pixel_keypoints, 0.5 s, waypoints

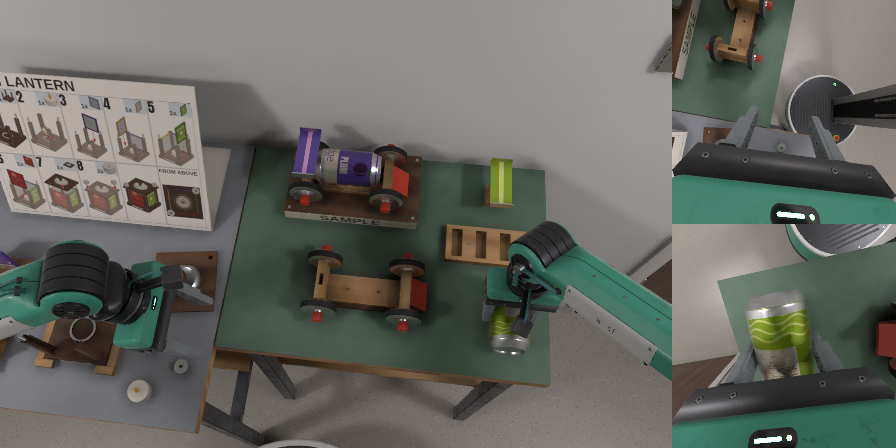R 297 158 1004, 2 57 82, -99 -11 9, 64. L -200 147 843, 51 39 76, -9 91 -41, 66. Camera 1046, -4 -42 -91

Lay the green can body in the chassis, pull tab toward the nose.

R646554448646624450609585465 L298614500
